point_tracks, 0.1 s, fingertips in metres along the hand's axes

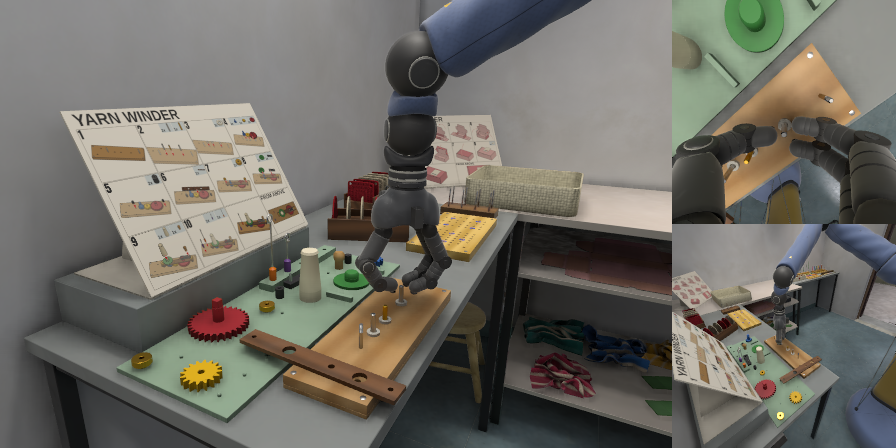R 110 110 753, -1 96 29, 96 -8 27, 15, tips 0 -20 159, 15 18 160, -15 18 160. Base. Camera 373, 0 -96 -29
0: (404.0, 219.8, 0.718)
1: (390.7, 289.0, 0.749)
2: (409.8, 286.6, 0.758)
3 thumb: (0.000, -0.020, 0.159)
4 index: (0.015, 0.018, 0.160)
5 middle: (-0.015, 0.018, 0.160)
base: (0.000, 0.000, 0.000)

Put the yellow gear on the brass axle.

0: (396.6, 201.8, 0.699)
1: (383.4, 273.7, 0.729)
2: (403.1, 271.4, 0.739)
